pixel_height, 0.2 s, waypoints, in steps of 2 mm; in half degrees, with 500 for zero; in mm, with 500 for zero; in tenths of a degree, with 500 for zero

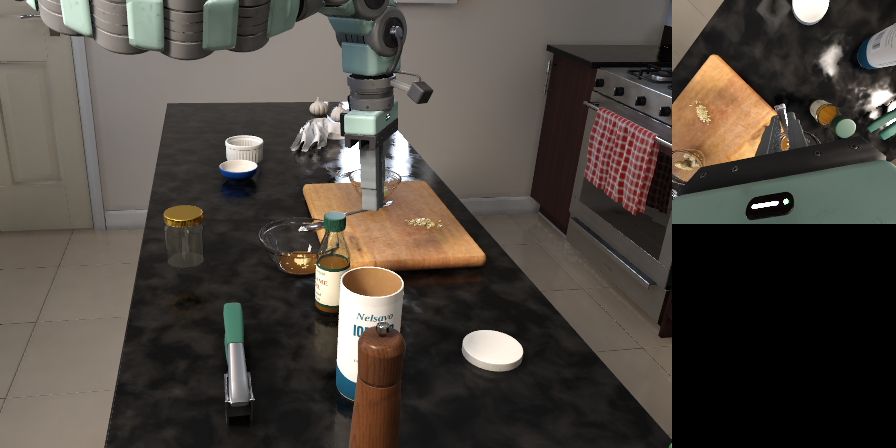R 71 394 966, 7 100 -3, -36 -1 -93, 14. Base. Camera 1454, 1 41 91, 100 -4 0

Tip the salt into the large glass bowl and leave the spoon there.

R360193532492500478486
